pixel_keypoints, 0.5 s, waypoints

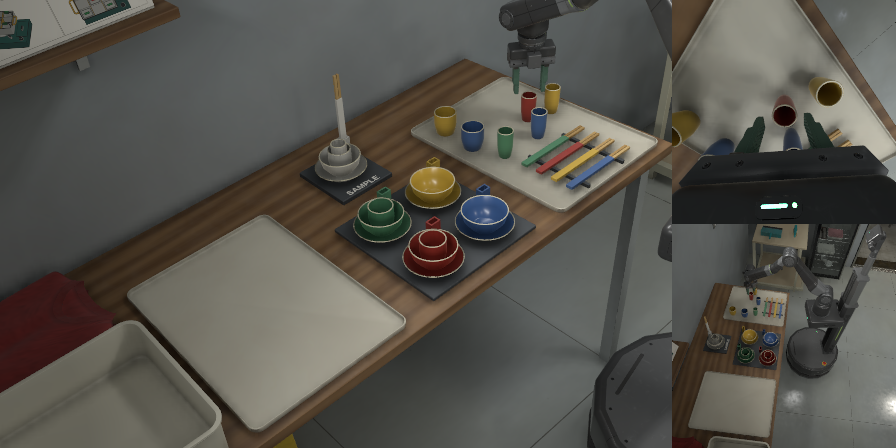R 496 -351 2008, 11 77 63, 99 -9 -6, 56. Base. Camera 1155, -11 -77 -63

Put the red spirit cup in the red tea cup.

R693244508676309508706305508 B500500500
